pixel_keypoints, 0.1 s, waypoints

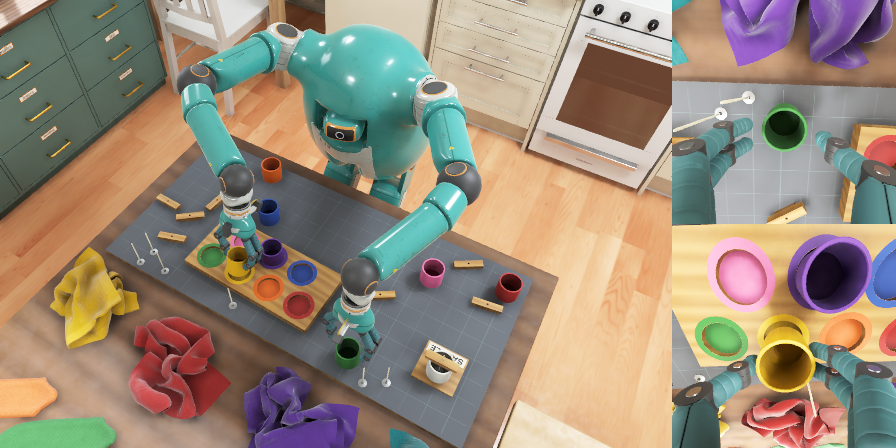R -238 79 1346, -11 73 67, 86 41 -31, 48, tips 0 -32 145, 12 33 146, -12 32 147. L 29 260 1209, -7 69 72, -86 -41 31, 65, tips 0 42 145, 12 -40 147, -12 -41 147. Base. Camera 1207, 1 -61 -79

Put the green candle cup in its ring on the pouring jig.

R400496503393542502410556505t500516496i500487497m500488497 L517638515494668515530698514t500501500i500500500m500500500 B499500500
